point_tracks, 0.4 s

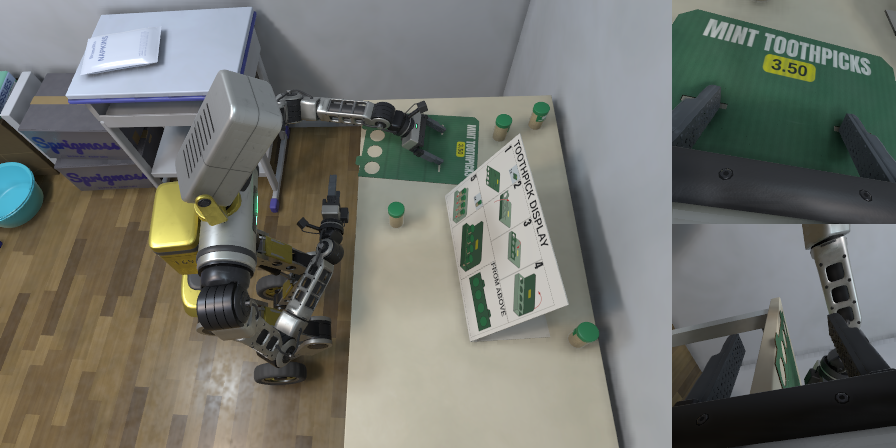R -3 -109 1359, 6 -89 46, -11 -46 -88, 77. L 316 -241 1401, 86 35 36, -17 88 -44, 110. Base. Camera 1172, -11 -46 -88
0: (331.1, 222.0, 1.304)
1: (335.7, 194.6, 1.402)
2: (331.9, 176.9, 1.316)
10: (406.9, 127.1, 1.358)
11: (437.3, 161.3, 1.373)
12: (440.2, 127.0, 1.430)
base: (0.000, 0.000, 0.000)

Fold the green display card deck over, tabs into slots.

0: (331.1, 221.9, 1.303)
1: (335.7, 194.6, 1.402)
2: (332.0, 176.9, 1.316)
10: (398.3, 127.7, 1.363)
11: (429.2, 161.1, 1.379)
12: (431.4, 126.8, 1.437)
